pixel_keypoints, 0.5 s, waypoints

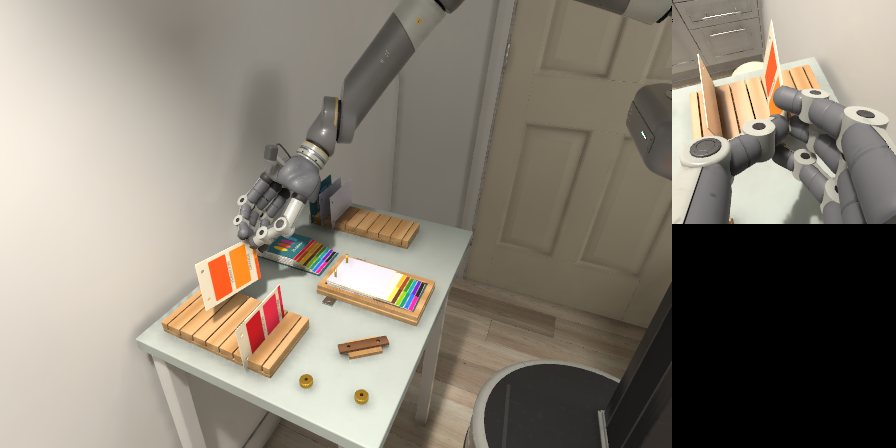R -151 24 816, -56 82 -13, -69 -36 63, 0, tips 0 -7 174, 30 -1 173, 0 12 179, -30 -2 173. Base. Camera 599, -1 -85 -53

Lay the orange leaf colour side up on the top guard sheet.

R500449547463517529460515535t500515492i500500500m500481492r500501500 B500500500
